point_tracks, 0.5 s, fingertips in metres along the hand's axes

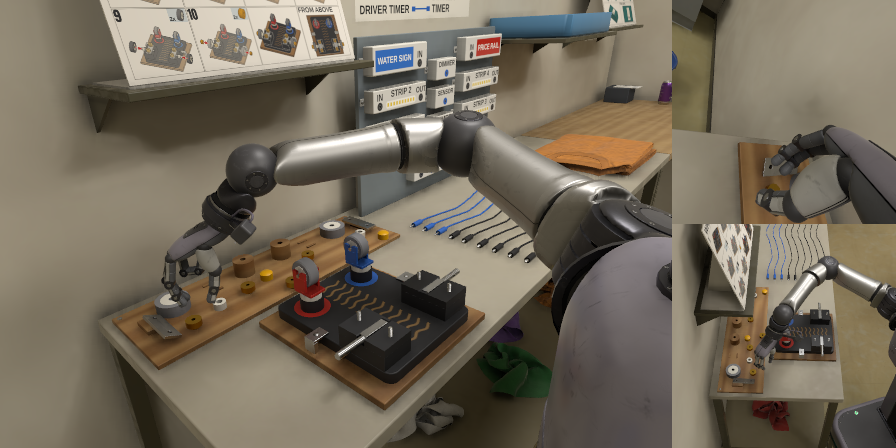R -197 103 640, 4 93 36, -100 4 2, 26, tips 13 20 105, 20 59 106, 5 59 105, -8 34 56. Base. Camera 426, -5 -91 -40
0: (182.3, 215.9, 0.598)
1: (212.1, 294.6, 0.640)
2: (180.2, 295.8, 0.641)
3 thumb: (0.013, 0.020, 0.105)
4 index: (0.020, 0.059, 0.106)
5 middle: (0.005, 0.059, 0.105)
6 ring: (-0.008, 0.034, 0.056)
base: (0.000, 0.000, 0.000)

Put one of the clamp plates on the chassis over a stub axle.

0: (171.9, 215.8, 0.610)
1: (203.4, 296.3, 0.644)
2: (165.2, 293.1, 0.656)
3 thumb: (0.013, 0.013, 0.105)
4 index: (0.020, 0.066, 0.106)
5 middle: (0.005, 0.066, 0.105)
